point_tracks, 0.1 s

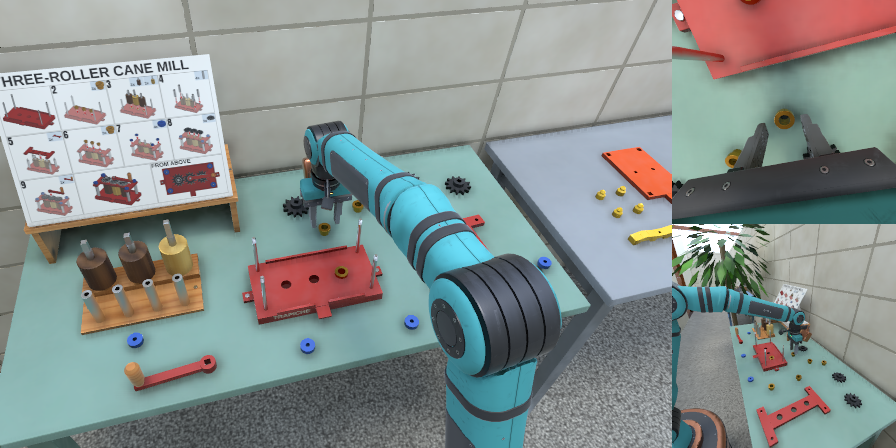R -26 -10 1155, -4 69 72, -96 16 -21, 46. Camera 869, 4 -69 -72
0: (325.4, 180.8, 1.069)
1: (337.5, 216.6, 1.162)
2: (310.6, 221.1, 1.148)

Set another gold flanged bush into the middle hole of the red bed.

0: (325.0, 184.0, 1.075)
1: (337.2, 219.4, 1.168)
2: (310.4, 223.9, 1.154)
